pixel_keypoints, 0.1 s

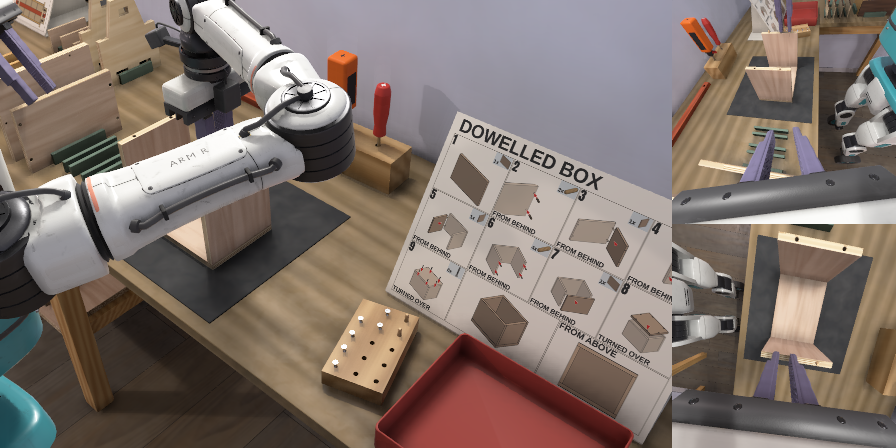R -175 -82 1074, -1 76 65, 63 -50 60, 18. L -514 -230 1228, 57 77 30, -43 58 -69, 34. Base. Camera 812, 1 -76 -65

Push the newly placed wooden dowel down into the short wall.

R377322505377432506393417503 L156213501193311501215290501 B500500500
